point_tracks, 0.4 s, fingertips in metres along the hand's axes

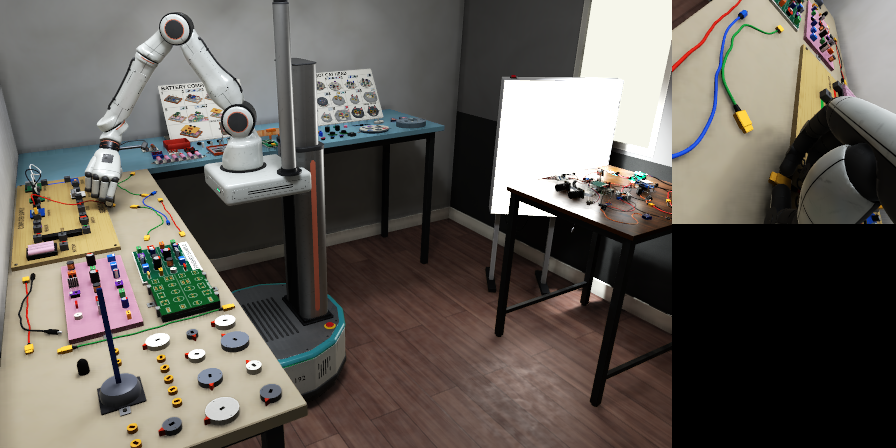R -786 -61 1882, -20 93 30, 25 35 -90, 3, tips 24 47 155, 26 82 157, 9 62 105, -14 57 94, -31 56 84. Base. Camera 1516, -2 -92 -39
0: (110.8, 172.1, 1.846)
1: (108.5, 204.3, 1.892)
2: (107.7, 206.4, 1.871)
3 thumb: (0.024, 0.047, 0.155)
4 index: (0.026, 0.082, 0.157)
5 middle: (0.009, 0.062, 0.105)
6 ring: (-0.014, 0.057, 0.094)
7 little: (-0.031, 0.056, 0.084)
base: (0.000, 0.000, 0.000)

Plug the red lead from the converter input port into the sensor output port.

0: (110.8, 172.1, 1.846)
1: (108.4, 204.5, 1.891)
2: (107.7, 206.3, 1.873)
3 thumb: (0.024, 0.052, 0.153)
4 index: (0.027, 0.076, 0.155)
5 middle: (0.009, 0.062, 0.101)
6 ring: (-0.014, 0.057, 0.090)
7 little: (-0.030, 0.056, 0.081)
